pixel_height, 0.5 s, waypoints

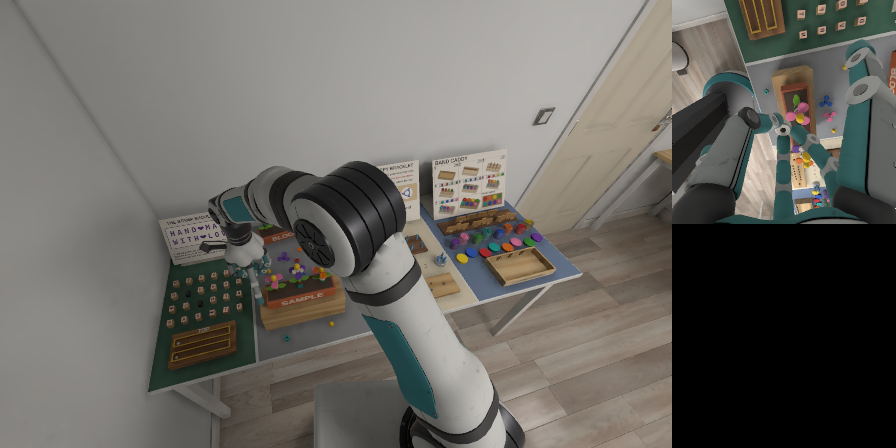R -238 672 451, 0 100 0, 77 0 64, 16, tips 0 -15 146, 98 -32 140, 10 12 146, -11 14 147, -98 -31 141. Base. Camera 1009, 0 72 69, 100 0 0

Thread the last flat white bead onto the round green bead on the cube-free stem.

R252270336500500500485t500503499i500500500m498497498r503497498l500500500 B603521499
